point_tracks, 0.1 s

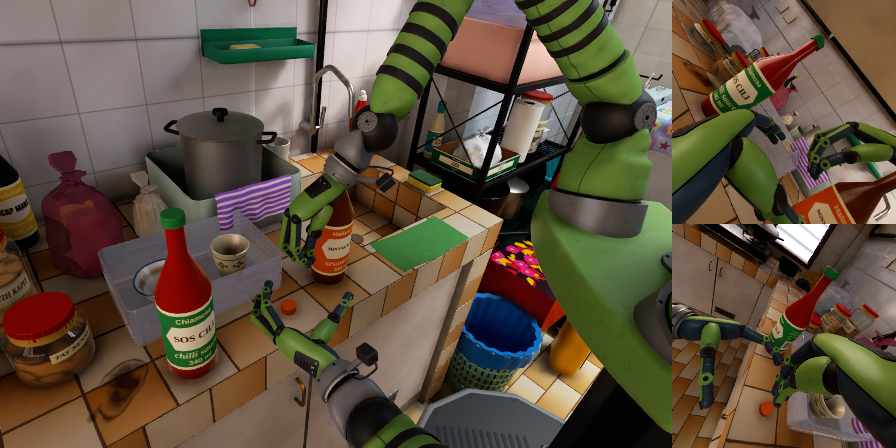R -48 59 739, -10 83 55, -88 18 -44, 0, tips 15 38 145, 24 47 144, 6 48 144. L -47 120 708, 2 -55 83, 100 9 3, 118, tips 15 27 141, 23 -110 144, 6 -111 143. Camera 607, 9 -83 -55
0: (313.2, 198.2, 0.673)
1: (313.5, 254.8, 0.743)
2: (303.3, 257.3, 0.734)
3: (0.015, 0.038, 0.145)
4: (0.024, 0.047, 0.144)
5: (0.006, 0.048, 0.144)
10: (301.1, 349.8, 0.608)
11: (347.6, 296.7, 0.710)
12: (267.3, 289.7, 0.706)
13: (0.015, 0.027, 0.141)
14: (0.023, -0.110, 0.144)
15: (0.006, -0.111, 0.143)

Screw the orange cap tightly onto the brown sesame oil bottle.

0: (309.0, 203.2, 0.681)
1: (316.3, 257.5, 0.756)
2: (293.0, 262.4, 0.738)
3: (0.015, 0.016, 0.146)
4: (0.026, 0.067, 0.145)
5: (0.006, 0.065, 0.145)
10: (301.2, 349.9, 0.608)
11: (347.7, 296.7, 0.710)
12: (267.4, 289.7, 0.705)
15: (0.006, -0.110, 0.144)
